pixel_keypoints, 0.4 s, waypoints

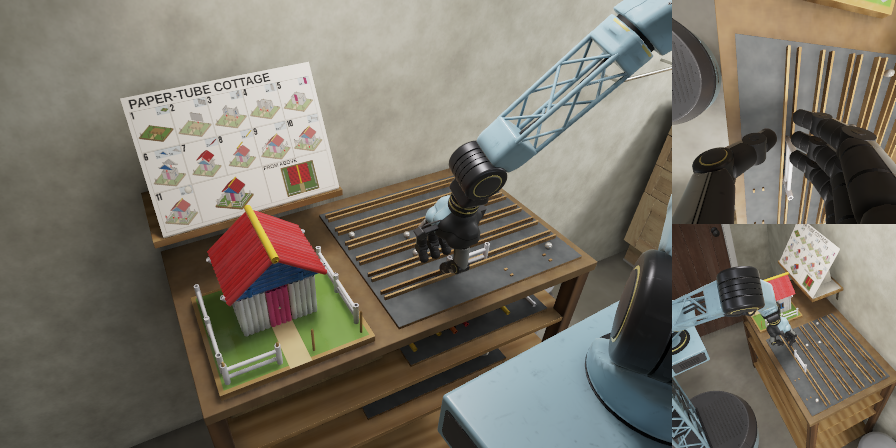R 236 77 1120, -7 63 77, -41 -73 55, 18, tips 0 -22 176, 30 19 178, 0 19 178, -30 19 178. Base. Camera 870, -3 -79 -62

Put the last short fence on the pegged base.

R652477552640533552633518547t500500500i500500500m500500500r500500500 B500500500
